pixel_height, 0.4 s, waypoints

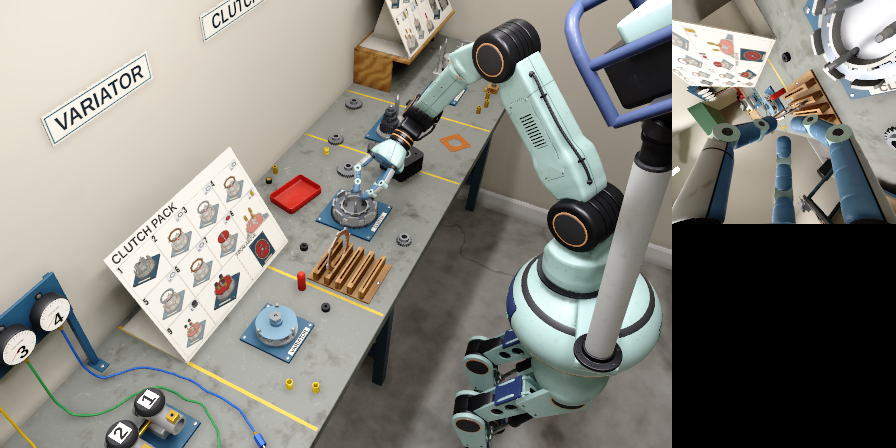R 73 964 1079, -59 55 -59, 80 49 -34, 19, tips 0 -18 147, 15 9 147, -15 8 146. Base. Camera 1111, 0 71 71, 100 0 0

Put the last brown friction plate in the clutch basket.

R352215132486513442501t500500499i500500500m500500500
